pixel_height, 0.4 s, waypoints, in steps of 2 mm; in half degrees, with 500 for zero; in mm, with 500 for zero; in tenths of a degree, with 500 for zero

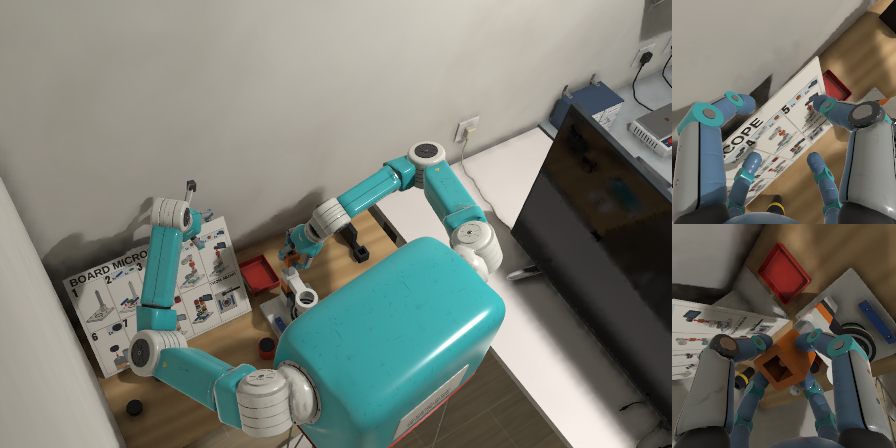R -6 1411 989, -42 90 11, 45 31 -84, 35, tips 0 -23 123, 24 0 123, 0 25 123, -25 0 122. L -253 1325 994, 7 87 50, 83 -33 46, 71, tips 0 43 123, 42 0 123, 0 -42 123, -43 0 123. Base. Camera 2414, 6 79 61, 100 -8 0

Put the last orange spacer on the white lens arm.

R290254500500500500485t500504499i494500498m500493498r505500499 L191227544500500500501t500501500i501500500m500500500r500500500 B500500500
